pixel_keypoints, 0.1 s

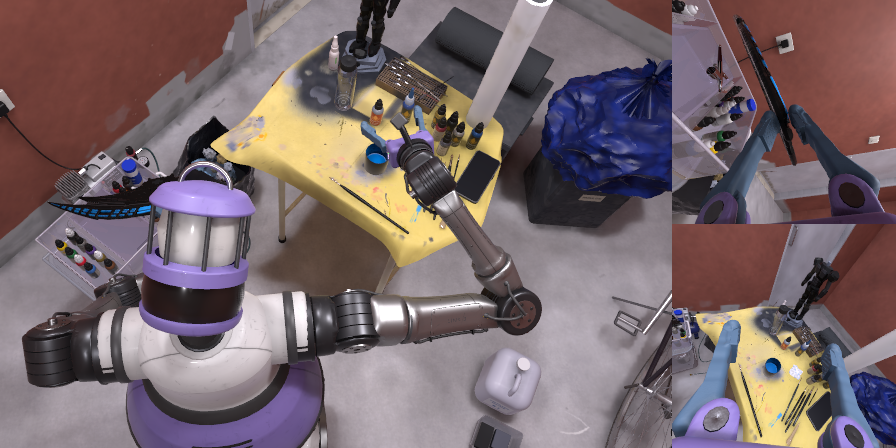R 115 -211 1151, -27 -65 72, 95 -30 9, 100. L -517 -39 1620, -75 -61 25, 6 -44 -90, 14. Camera 2102, 7 -44 -90

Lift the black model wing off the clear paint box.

R576394499 L350517498321475501323480493
